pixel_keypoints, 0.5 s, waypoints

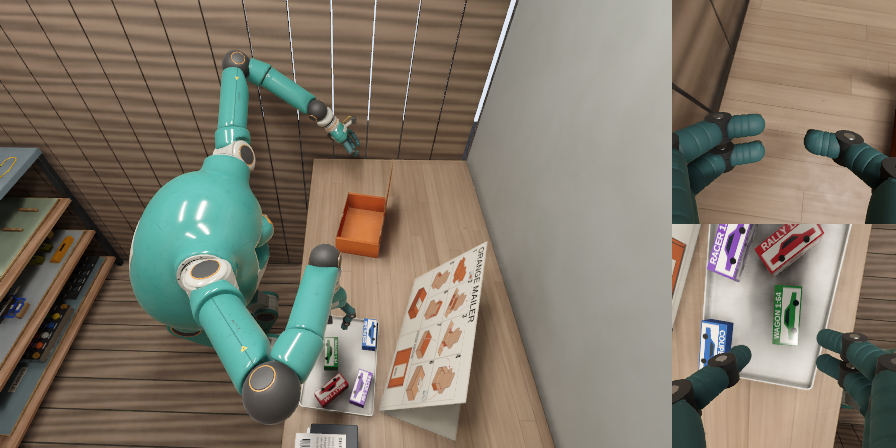R -14 264 958, 4 79 61, -100 9 -4, 53, tips 0 -36 146, 12 34 146, -12 34 146. L 85 -285 1440, 64 48 60, 7 74 -67, 28, tips 0 23 130, 12 -22 130, -12 -22 130. Base. Camera 1030, -1 -66 -75

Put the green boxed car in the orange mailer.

R492605500507650500481653500t500501499i500500500m500500500 L501360500521397497520383502t500501500i500500500m500499500 B479530443
